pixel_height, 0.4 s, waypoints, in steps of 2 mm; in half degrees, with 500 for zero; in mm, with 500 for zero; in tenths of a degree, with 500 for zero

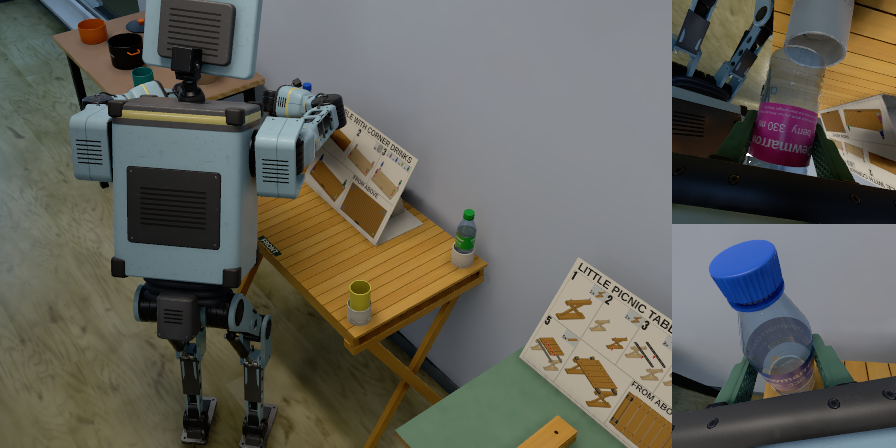R -111 1358 2305, 53 53 66, 78 -1 -62, 56. L -436 1368 2083, 50 51 -70, 81 1 58, 56. Base. Camera 2251, -1 63 77, 100 1 0

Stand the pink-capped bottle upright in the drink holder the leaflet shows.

R308111434501500499490 L212148434499500499490 B500500500
